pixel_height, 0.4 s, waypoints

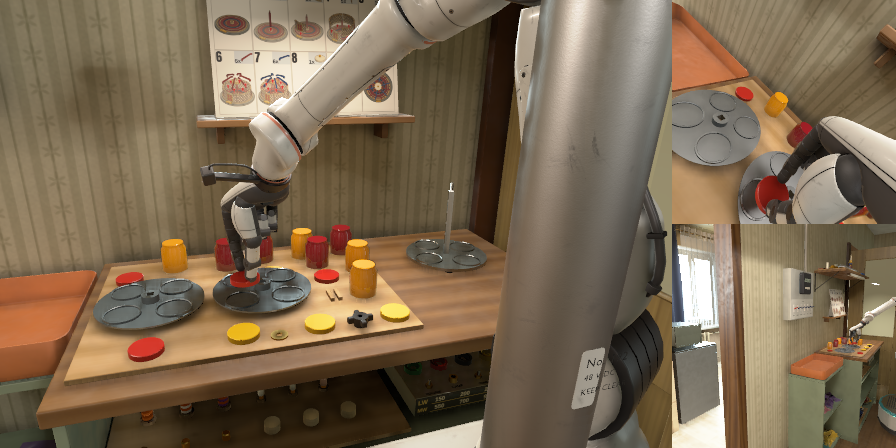R -166 348 778, -1 100 -1, -52 0 85, 14, tips 21 42 177, 22 91 179, 10 64 89, -14 61 79, -31 59 72. Base. Camera 443, 0 32 95, 100 -1 0

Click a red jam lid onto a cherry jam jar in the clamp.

R274238114501489500486t502521493i503478493m500500500r500500500l501500500 B500500500
